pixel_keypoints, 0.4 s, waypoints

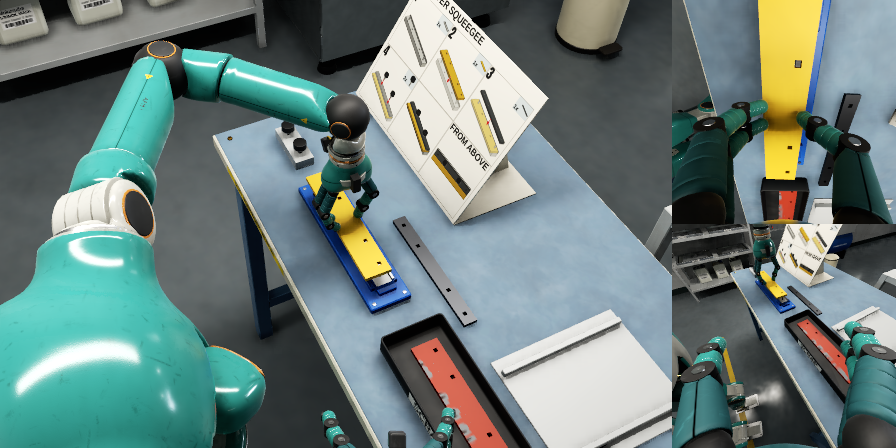R 65 247 933, 4 -40 91, 100 3 -4, 126, tips 0 -75 146, 12 74 147, -12 74 147. L 19 -16 1355, 1 65 76, 91 -32 26, 31, tips 0 22 146, 12 -25 147, -12 -25 147. Base. Camera 1120, 1 -63 -77

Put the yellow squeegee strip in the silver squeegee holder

R554881500 L510418502518483500500492503t500474488i500522492m500522493 B500500500
